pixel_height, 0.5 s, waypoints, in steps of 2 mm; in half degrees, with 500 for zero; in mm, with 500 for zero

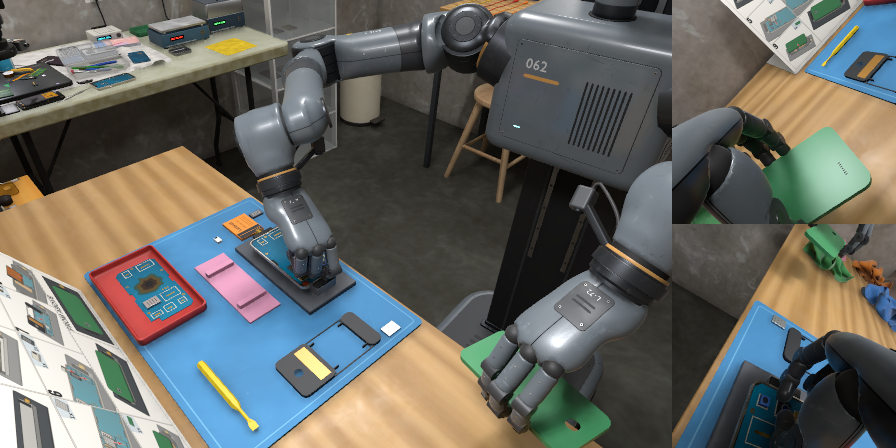R -38 523 560, -1 100 3, 53 3 -85, 0, tips 17 34 107, 25 58 110, 6 45 64, -14 43 57. L 199 444 311, 1 100 0, 89 -1 47, 67, tips 17 -6 124, 28 -90 125, 6 -90 125, -16 -90 121. Camera 1355, 0 61 79, 100 1 0

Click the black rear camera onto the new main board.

R314267422500500500507t500495500i500505500m500500501r500500501 L528378456500500500485t500487500i502507500m499505500r498501500
